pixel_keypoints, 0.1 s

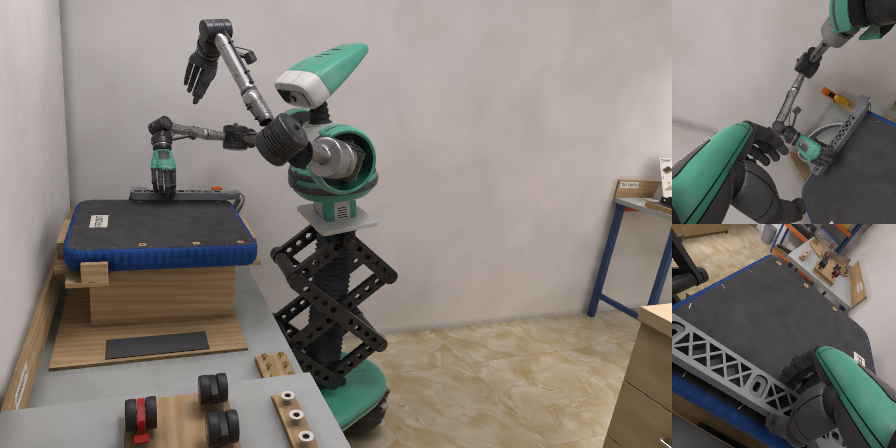R -546 -108 1694, -7 93 36, 36 36 -86, 34, tips 15 21 125, 21 70 125, 5 70 125, -13 70 121, -28 67 109. L -379 -351 1411, -45 82 34, 12 44 -89, 57, tips 15 -11 124, 21 -83 125, 4 -82 125, -12 -83 122, -28 -85 109. Base. Camera 739, 10 -95 -30

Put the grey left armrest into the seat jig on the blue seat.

R333396499334446496335452504t501534489i500482495m500494499r500496500l500501500 L378248500t500500500i500500500m500500500r500500500l500500501 B500500500
